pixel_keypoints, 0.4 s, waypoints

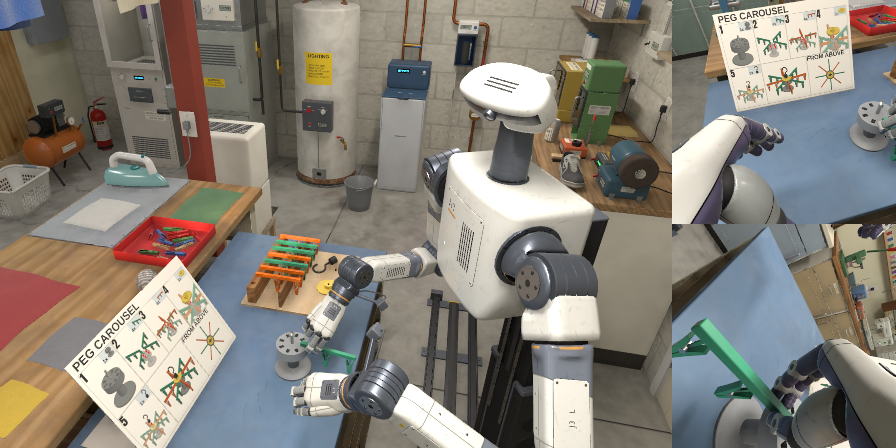R -57 316 1266, -45 72 53, -32 43 -85, 8, tips 14 35 124, 23 57 126, 6 57 126, -10 43 56, -22 42 51. L -13 341 975, 8 50 87, 99 8 -13, 96, tips 15 12 123, 21 -106 124, 4 -106 125, -13 -107 122, -28 -104 102. Base. Camera 1016, 1 -86 -51

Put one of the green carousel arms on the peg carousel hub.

R496621499477657502472670496t500496500i500505499m500505500r500498503l500499502 L487732500
